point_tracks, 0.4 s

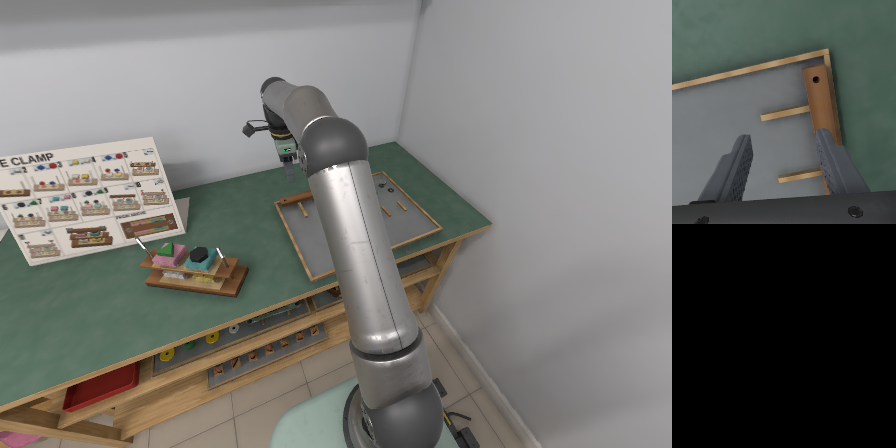R -143 -156 793, 0 70 71, -30 -68 67, 51. Base. Camera 1393, 0 -70 -72
0: (282.2, 134.2, 0.707)
1: (290.2, 178.1, 0.769)
2: (285.9, 165.3, 0.817)
base: (0.000, 0.000, 0.000)

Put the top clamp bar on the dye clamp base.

0: (304.1, 124.7, 0.761)
1: (311.2, 166.2, 0.824)
2: (303.6, 155.2, 0.869)
